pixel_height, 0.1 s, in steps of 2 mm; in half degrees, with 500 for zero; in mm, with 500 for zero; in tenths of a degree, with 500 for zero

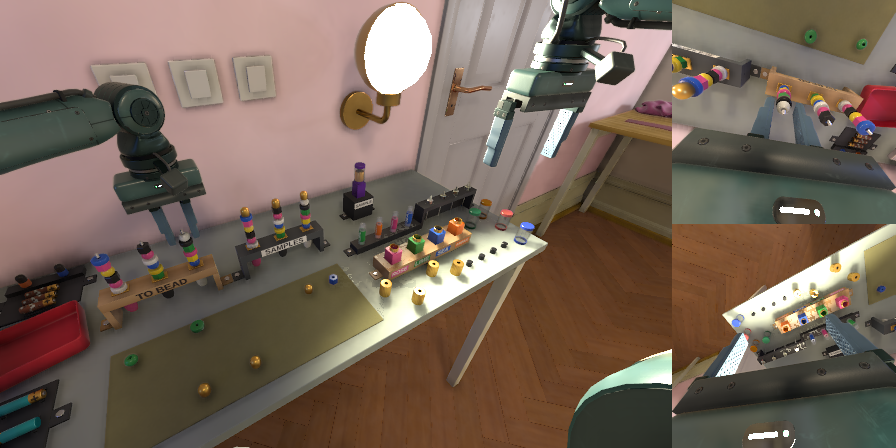R 303 177 436, 0 100 0, -96 0 -30, 110. L -270 304 387, 0 100 0, -85 1 -53, 27. Base. Camera 1208, 0 59 81, 100 0 0

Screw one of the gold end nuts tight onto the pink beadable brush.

L182233452 B500500500
